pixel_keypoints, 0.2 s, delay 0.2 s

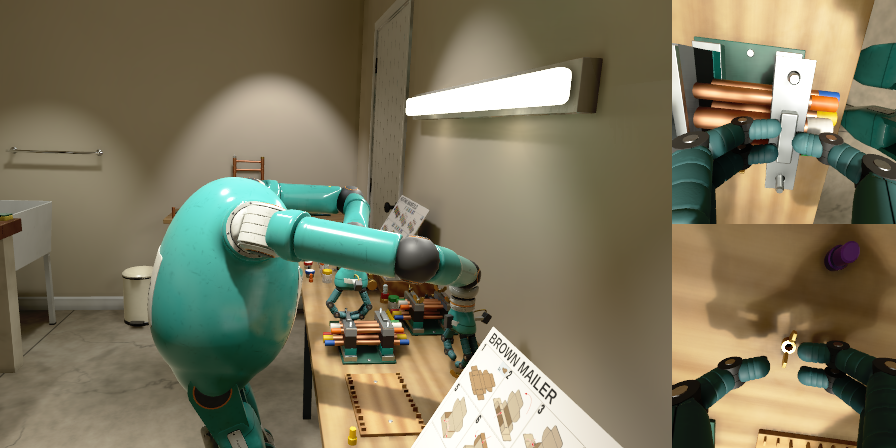R 305 352 1279, -4 98 18, 35 18 -92, 22, tips 0 -20 129, 12 19 130, -12 19 130. L 34 261 1389, -6 99 16, -98 -3 -18, 9, tips 0 15 129, 12 -10 130, -12 -12 129. Base. Camera 607, 3 -98 -19

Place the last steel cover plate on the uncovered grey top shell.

R624655502617717501623727505t500501500i500500500m500500500 L514576500505641499518640500t500504500i500496500m500496500 B500500500
